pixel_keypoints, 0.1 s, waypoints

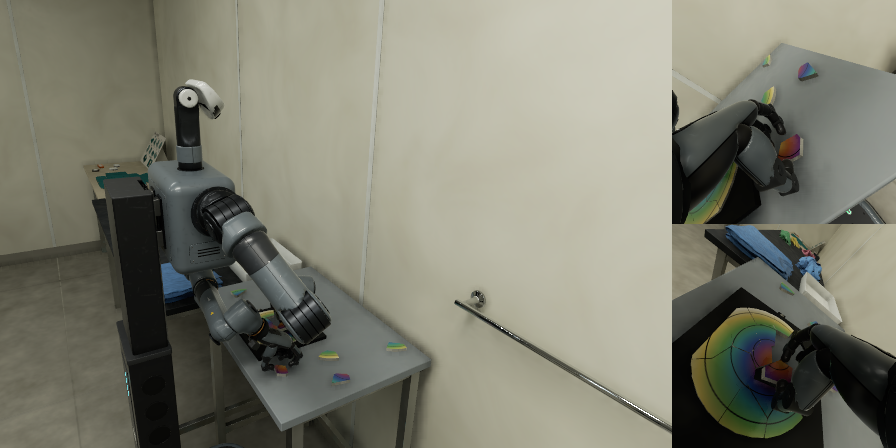R -168 336 1472, -4 93 37, -42 -35 84, 15, tips 17 25 108, 26 67 110, 6 45 63, -14 43 56. L -161 419 1294, -4 94 34, -88 13 -45, 24, tips 17 -18 107, 26 -74 109, 6 -43 74, -13 -40 67. Base. Camera 854, 4 -94 -34

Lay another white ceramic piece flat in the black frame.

R448605499450653506448647497t504517492i499483491m500500501r500500500 L444661501435718499452710502t500500500i500500499m500500500r500500500
